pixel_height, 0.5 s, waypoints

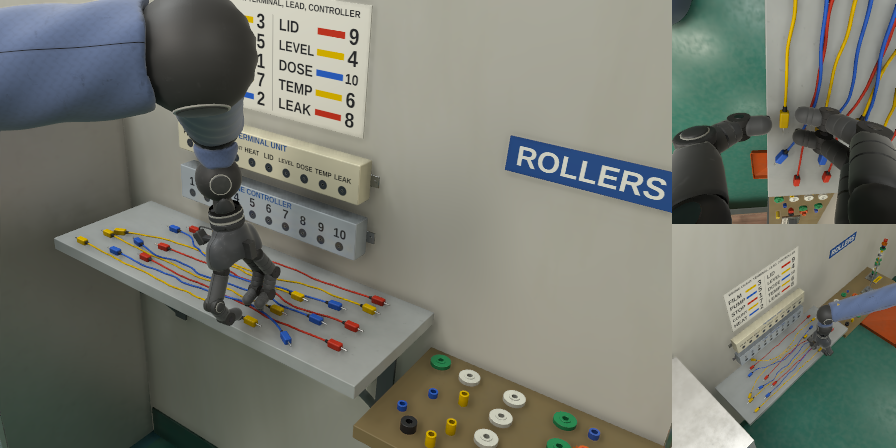R -133 671 1012, 16 99 -1, 57 -9 81, 25, tips 0 -26 159, 15 22 160, -15 22 160. Base. Camera 697, 2 43 90, 100 -5 0

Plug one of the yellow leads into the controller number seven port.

R247315017500500500491t500505500i500497500m500497500 B500500500
